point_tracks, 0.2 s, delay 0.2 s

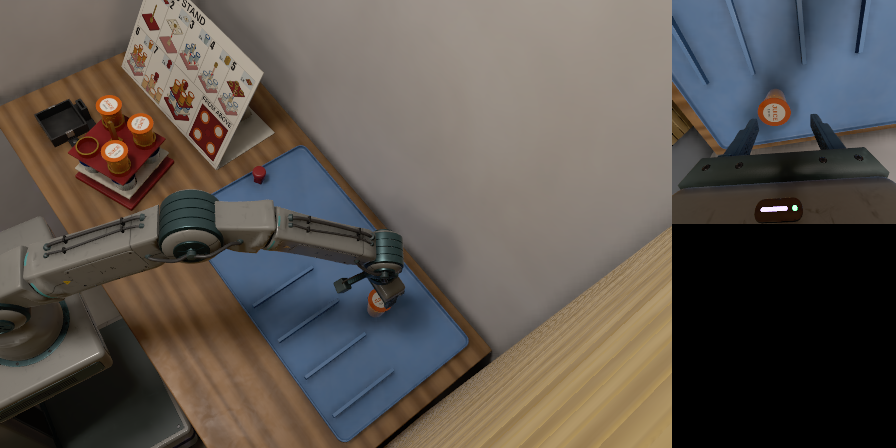R 91 137 1316, 2 38 93, -52 -79 33, 75. Base. Camera 1330, 12 -46 -88
0: (380.0, 269.3, 1.205)
1: (389.2, 304.5, 1.300)
2: (365.3, 268.7, 1.332)
base: (0.000, 0.000, 0.000)

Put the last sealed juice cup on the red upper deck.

0: (387.7, 275.2, 1.204)
1: (397.0, 309.7, 1.299)
2: (372.9, 273.8, 1.331)
